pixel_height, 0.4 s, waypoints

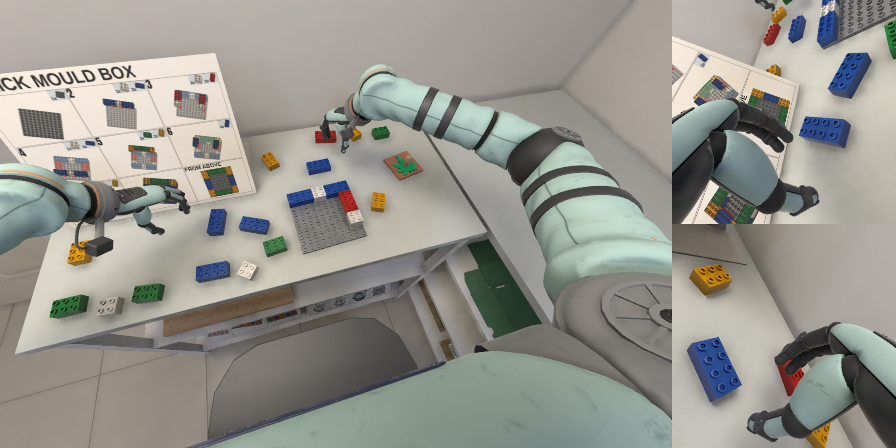R 16 449 491, -1 100 -1, -66 0 75, 50, tips 13 8 104, 20 70 105, 5 70 105. L -317 442 249, 0 100 0, -50 0 -87, 46, tips 13 -10 104, 20 -69 105, 6 -69 106. Base. Head -15 53. Camera 529, 4 87 48, 100 -4 0

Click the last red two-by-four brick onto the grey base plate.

R326122077501552499501t500500500i500500500m500500500 L171218087500500500501t500501500i500500500m500500500 B500500500
